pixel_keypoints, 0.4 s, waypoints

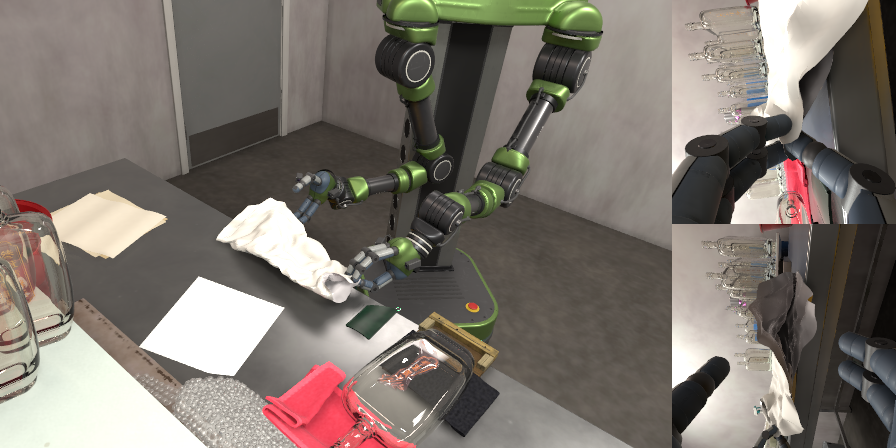R -100 -47 1191, -54 43 -72, -18 78 60, 81, tips 0 -50 146, 12 48 147, -12 49 147. L 38 103 962, -85 28 -44, 8 91 42, 0, tips 0 8 145, 12 -3 146, -12 -2 147. Camera 1403, 7 -83 -55

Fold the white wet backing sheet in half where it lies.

R478451481452452478447505483t500500500i500500500m500500500 L566548500t500483491i500512494m500514493
